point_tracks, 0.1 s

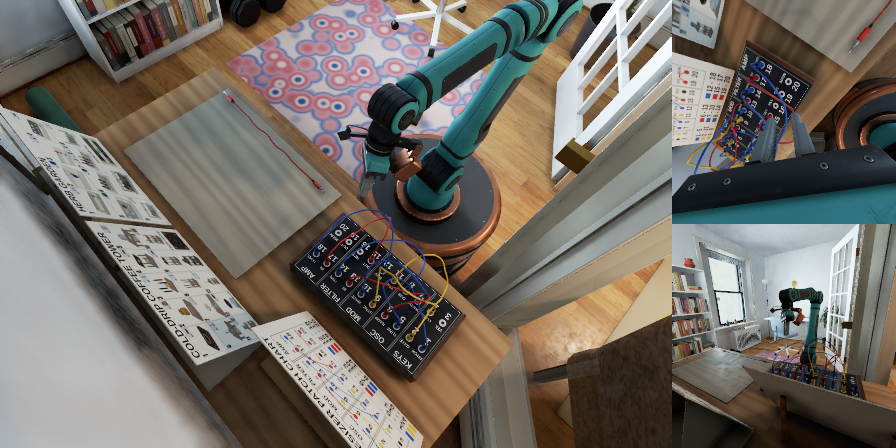R 70 -89 1021, -22 69 69, -2 -71 70, 21. Base. Camera 1113, 6 -44 -89
0: (377.3, 147.8, 0.938)
1: (363.8, 192.5, 1.007)
2: (362.7, 181.7, 1.036)
base: (0.000, 0.000, 0.000)

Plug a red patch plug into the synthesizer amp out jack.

0: (350.8, 140.1, 0.978)
1: (346.4, 183.8, 1.051)
2: (349.8, 173.8, 1.079)
